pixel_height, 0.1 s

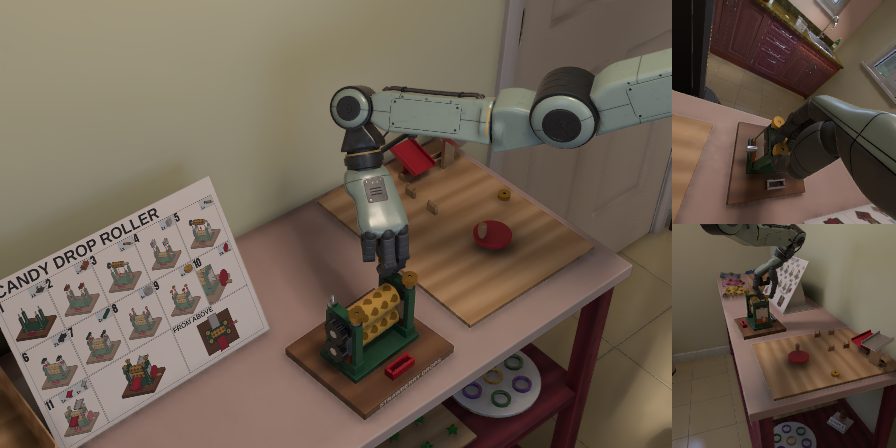R 83 1187 1279, 0 100 1, 27 1 -96, 17, tips 20 38 149, 31 75 150, 8 74 150, -13 49 77. Base. Camera 1358, 0 66 75, 100 0 0

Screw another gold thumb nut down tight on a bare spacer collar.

R384257171500503499485t502525491i498488496m500489495r500500497 B500500500
